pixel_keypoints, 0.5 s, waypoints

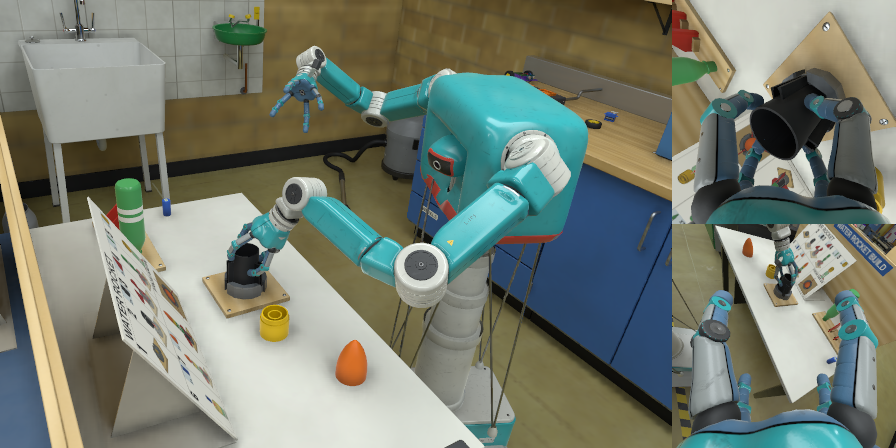R -109 -313 1509, -16 81 -57, -94 5 35, 126, tips 0 -73 123, 72 0 123, 0 72 123, -72 0 123. L -196 73 1198, -63 62 47, 67 11 74, 61, tips 0 38 123, 37 0 123, 0 -37 123, -36 0 123. Base. Camera 1512, 9 -87 -48

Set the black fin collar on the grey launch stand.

R468287500 L443458468428516476391509461t500511500i511500500m500489500r489500500
